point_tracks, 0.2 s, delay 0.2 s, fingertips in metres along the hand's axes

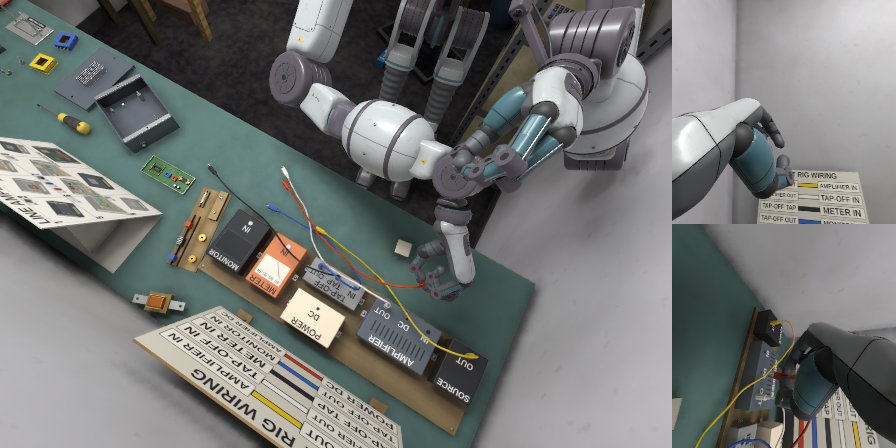R 182 134 700, -55 61 57, 56 78 -29, 0, tips 25 44 133, 27 70 136, 9 56 79. L 146 -56 384, -72 61 32, 2 -45 89, 5, tips 24 -40 133, 27 -77 135, 8 -54 93. Base. Camera 1650, 3 -33 -94
0: (463.1, 254.5, 0.631)
1: (416.7, 281.6, 0.702)
2: (422.6, 289.3, 0.697)
3 thumb: (0.025, 0.044, 0.133)
4 index: (0.027, 0.070, 0.136)
5 middle: (0.009, 0.056, 0.079)
10: (554.7, 100.7, 0.345)
11: (455.6, 172.1, 0.395)
12: (462.4, 178.9, 0.372)
13 thumb: (0.024, -0.040, 0.133)
14 index: (0.027, -0.077, 0.135)
15 middle: (0.008, -0.054, 0.093)
base: (0.000, 0.000, 0.000)

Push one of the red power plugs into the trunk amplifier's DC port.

0: (461.3, 276.9, 0.644)
1: (413.3, 306.1, 0.696)
2: (419.9, 313.4, 0.693)
3 thumb: (0.026, 0.056, 0.127)
4 index: (0.029, 0.058, 0.129)
10: (554.9, 100.7, 0.345)
11: (455.6, 172.0, 0.395)
12: (462.6, 178.8, 0.372)
13 thumb: (0.024, -0.039, 0.134)
14 index: (0.026, -0.077, 0.135)
15 middle: (0.009, -0.054, 0.093)
